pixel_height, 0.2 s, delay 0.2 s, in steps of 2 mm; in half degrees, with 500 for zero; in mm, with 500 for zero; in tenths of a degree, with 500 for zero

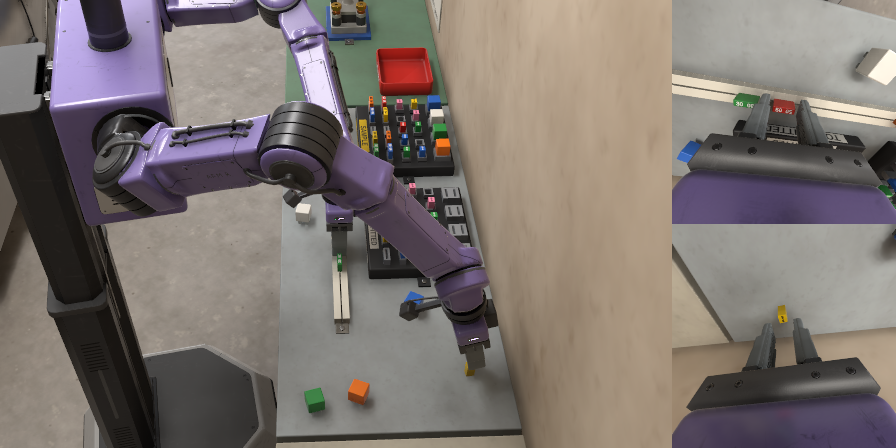R 221 1068 784, 22 98 3, -12 0 99, 28. L -2 1090 1068, 0 100 0, -3 0 100, 39. Base. Camera 1987, -1 70 72, 100 1 0

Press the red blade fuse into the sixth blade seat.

R472352459 L338240448500500500461 B500500500
